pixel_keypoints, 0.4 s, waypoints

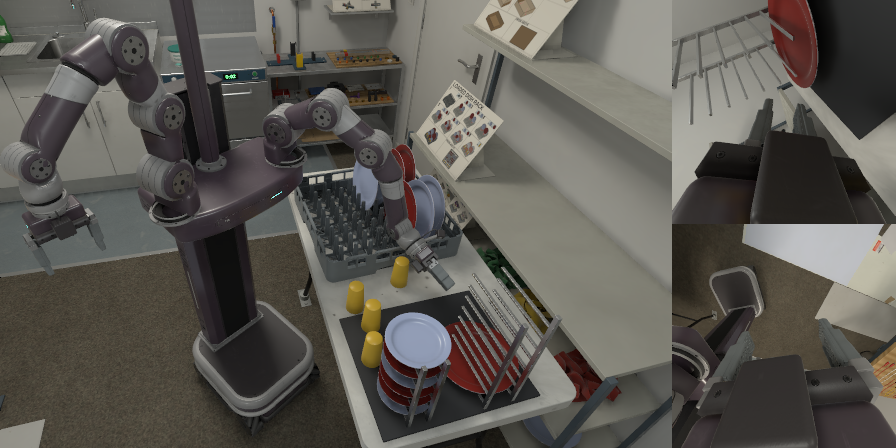R -546 64 897, -3 77 64, -70 44 -56, 94. L 329 177 1260, 60 74 -30, 14 27 95, 32. Base. Camera 1083, 3 -76 -65

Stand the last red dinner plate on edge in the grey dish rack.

R217477500 L565598500590647497597637503 B500500500
